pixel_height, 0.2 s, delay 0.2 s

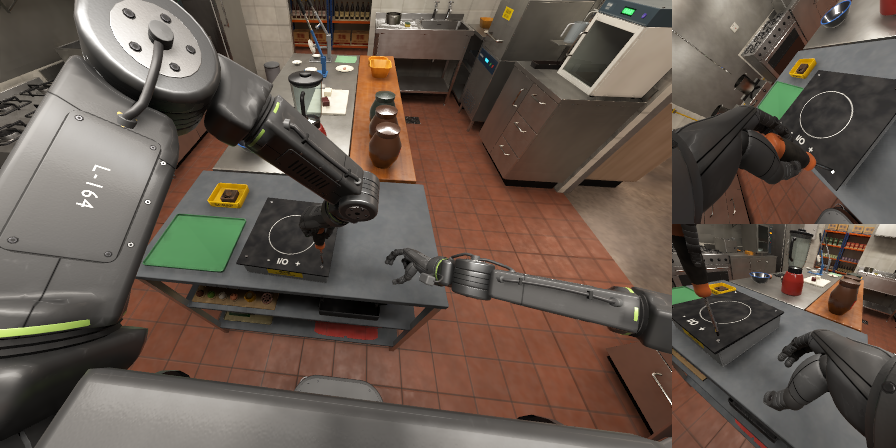R 152 550 274, -52 85 -5, -11 -1 99, 44, tips 13 11 105, 20 68 105, 6 68 105, -8 34 55, -18 33 50. L -43 452 331, 0 100 0, 91 0 -40, 25, tips 13 -19 104, 21 -56 105, 4 -58 106, -9 -36 47, -18 -35 43. Base. Head 6 51. Camera 722, 0 78 62, 100 0 0

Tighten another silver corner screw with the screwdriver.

R392270172500500500500t500500500i500500500r500500499l500500500 L317235262499500499485t501480494i498510497m501510496r500500500l500500500 B500500500
